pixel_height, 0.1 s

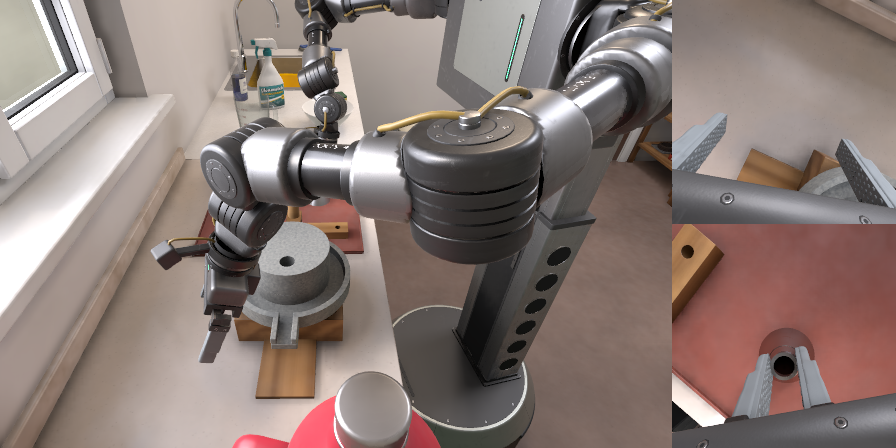R -48 604 941, -17 96 -24, -82 0 58, 24. L -188 485 383, -39 92 -10, -23 0 97, 110. Base. Camera 659, 0 62 79, 100 0 0

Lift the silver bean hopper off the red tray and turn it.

R317182062500501499476 L209316177503500500500
